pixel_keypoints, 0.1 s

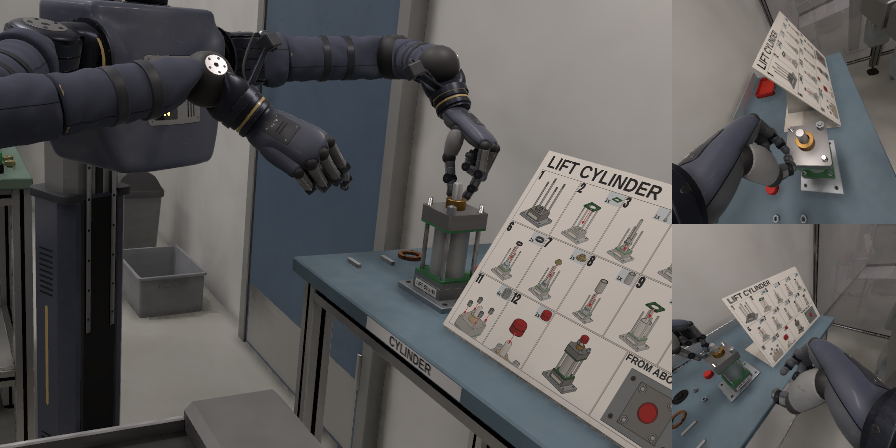R -4 -62 1075, 41 58 70, 73 24 -64, 11, tips 15 28 124, 15 65 125, 6 43 74, -10 40 66, -21 39 59. L 203 -55 1248, -22 97 9, -78 -23 58, 6, tips 15 -32 125, 16 -60 126, 7 -45 62, -10 -42 56, -22 -42 51. Base. Camera 427, 9 -96 -26

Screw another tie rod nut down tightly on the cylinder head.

R458347500487429501505436499t500500500i500500500m500500500l499500500 L635338503614446496633449502t500502500i499494500m500501504r500501504l500501503 B500500500
